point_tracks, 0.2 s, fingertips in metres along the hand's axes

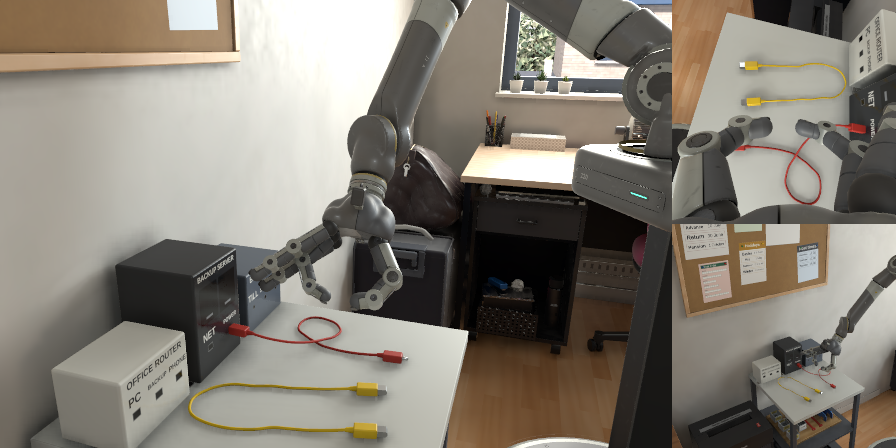R 5 118 827, -24 91 -34, -97 -18 19, 28, tips 0 -27 158, 30 125 157, 0 25 160, -30 125 157. Base. Camera 468, 1 -95 -30
0: (356.3, 228.4, 0.868)
1: (353.9, 305.8, 0.823)
2: (322.7, 299.1, 0.832)
3 thumb: (0.000, -0.027, 0.158)
4 index: (0.030, 0.125, 0.157)
5 middle: (0.000, 0.025, 0.160)
6 ring: (-0.030, 0.125, 0.157)
base: (0.000, 0.000, 0.000)

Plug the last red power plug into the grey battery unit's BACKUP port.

0: (349.9, 227.8, 0.873)
1: (359.8, 304.2, 0.828)
2: (328.0, 301.0, 0.826)
3 thumb: (0.000, -0.026, 0.158)
6 ring: (-0.030, 0.124, 0.157)
